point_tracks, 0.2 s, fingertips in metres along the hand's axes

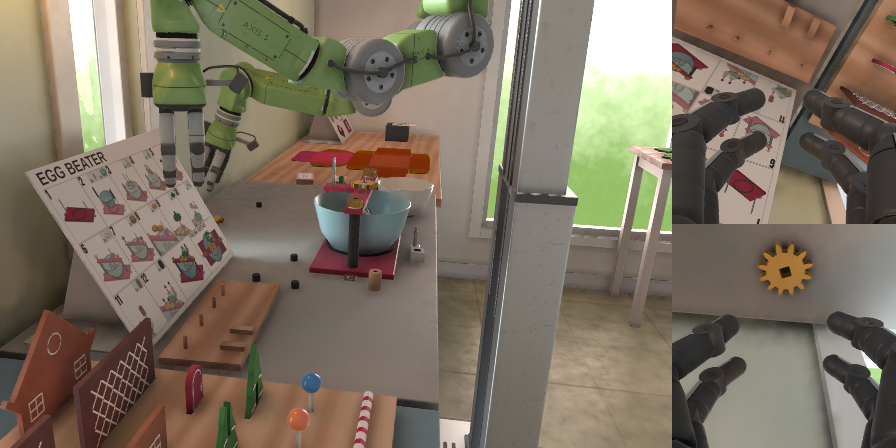R -317 -110 1421, -37 88 29, -2 31 -95, 62, tips 18 -39 146, 18 39 146, -18 39 146, -18 -39 146. L -211 -71 803, -3 95 30, 26 30 -92, 27, tips 19 21 147, 18 -21 147, -18 -21 147, -18 21 147. Base. Camera 1269, 3 -95 -31
0: (221.4, 133.1, 1.386)
1: (209.8, 174.6, 1.460)
2: (202.2, 182.3, 1.382)
3 thumb: (0.018, -0.039, 0.146)
4 index: (0.018, 0.039, 0.146)
5 middle: (-0.018, 0.039, 0.146)
6 ring: (-0.018, -0.039, 0.146)
10: (178.5, 83.0, 0.767)
11: (183.5, 175.4, 0.781)
12: (182.9, 168.1, 0.824)
13 thumb: (0.019, 0.021, 0.147)
14 index: (0.018, -0.021, 0.147)
15 middle: (-0.018, -0.021, 0.147)
16 ring: (-0.018, 0.021, 0.147)
base: (0.000, 0.000, 0.000)

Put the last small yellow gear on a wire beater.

0: (223.4, 132.1, 1.384)
1: (211.4, 173.5, 1.458)
2: (203.9, 181.3, 1.380)
3 thumb: (0.018, -0.038, 0.146)
5 middle: (-0.018, 0.039, 0.147)
10: (181.8, 82.1, 0.764)
11: (186.4, 174.7, 0.780)
12: (185.7, 167.2, 0.823)
15 middle: (-0.018, -0.022, 0.147)
base: (-0.001, 0.000, 0.000)
